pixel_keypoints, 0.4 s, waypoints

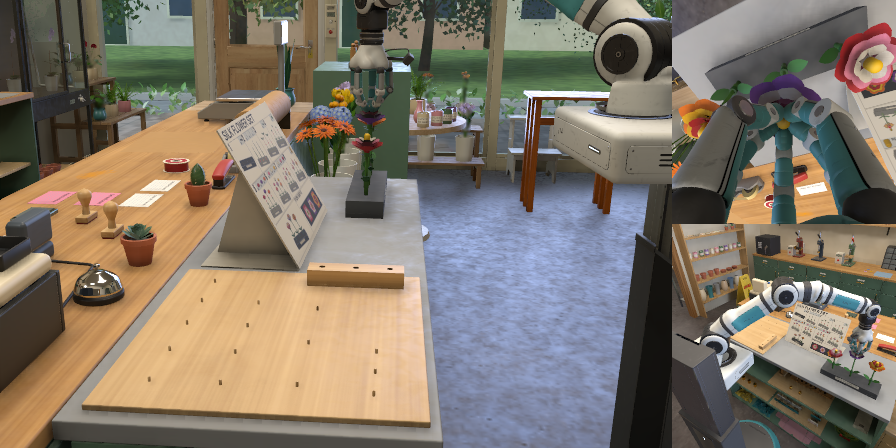R 85 -296 1835, -1 96 29, -98 4 -17, 9, tips 0 -13 146, 12 -4 146, 7 10 146, -7 10 146, -12 -4 146. Base. Camera 484, 1 -96 -29

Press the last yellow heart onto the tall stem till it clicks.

R534257502537330501529331502t500512493i482507487m492486491r510488491l518504488 B500500500
